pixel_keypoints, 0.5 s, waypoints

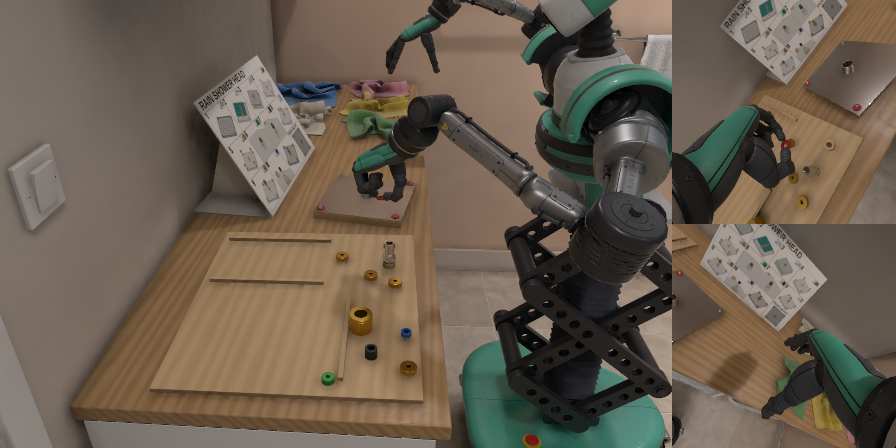R 201 -403 1495, 3 87 49, -99 -2 10, 96, tips 15 -12 123, 21 106 124, 4 106 125, -13 107 122, -28 104 102. L 81 -43 1070, 4 87 50, 83 26 -50, 5, tips 18 -32 106, 19 -60 108, 7 -45 64, -10 -41 58, -22 -41 53. Base. Camera 625, -3 -87 -49

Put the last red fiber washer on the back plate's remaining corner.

R578196500598267500554268500 L522320606527406602520403598t500497498i500504498m500500500r500500500l500500500 B500500500
